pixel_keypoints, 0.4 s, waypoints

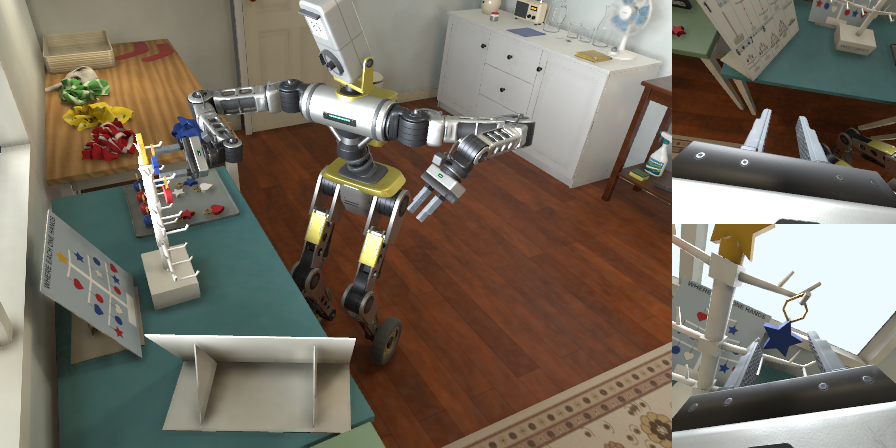R -491 -169 1394, -90 23 -37, -33 -92 23, 65. L 208 -30 1276, -64 75 16, -39 -50 77, 36. Base. Camera 1026, 2 -82 -58

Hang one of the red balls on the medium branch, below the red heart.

R377388537342421543334390547 L611428500 B500500500
